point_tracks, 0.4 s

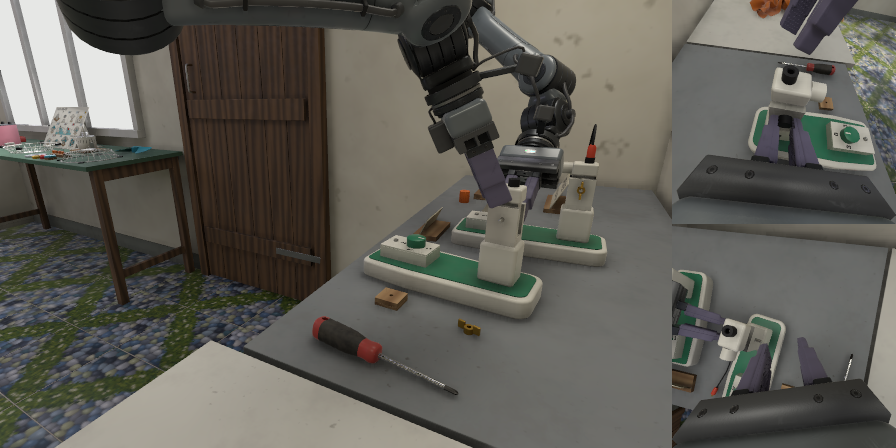R 211 -44 523, 45 86 23, -17 33 -93, 38. L 283 -21 631, -47 79 -39, -79 -18 58, 18. Base. Camera 1127, -2 -95 -32
0: (458.9, 106.1, 0.496)
1: (488.7, 184.6, 0.550)
2: (497.5, 195.9, 0.496)
10: (531.8, 155.5, 0.678)
11: (498.9, 207.8, 0.642)
12: (524.0, 211.7, 0.620)
base: (0.000, 0.000, 0.000)

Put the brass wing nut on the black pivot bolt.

0: (466.1, 134.6, 0.499)
1: (486.6, 216.8, 0.548)
2: (482.8, 229.8, 0.501)
10: (531.7, 155.5, 0.678)
11: (501.7, 208.2, 0.640)
12: (520.7, 211.1, 0.623)
